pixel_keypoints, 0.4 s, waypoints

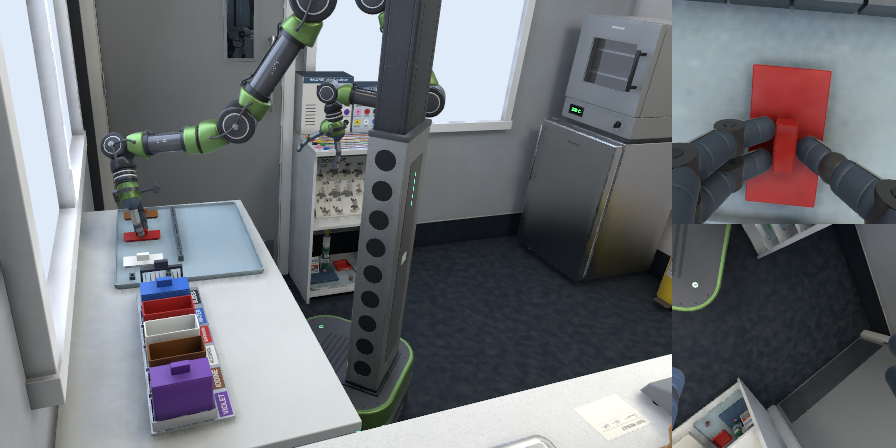R -63 -241 1953, -46 81 36, -89 -44 -13, 126, tips 0 -75 146, 12 74 147, -12 74 147. L -559 15 1557, 8 85 52, 32 47 -82, 14, tips 0 16 145, 12 -14 147, -12 -15 146. Base. Camera 746, 7 -90 -43

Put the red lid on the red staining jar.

R497355500i500500500m500500500 L294447498305505501305500494t500489496i500508498m500508497 B500500500
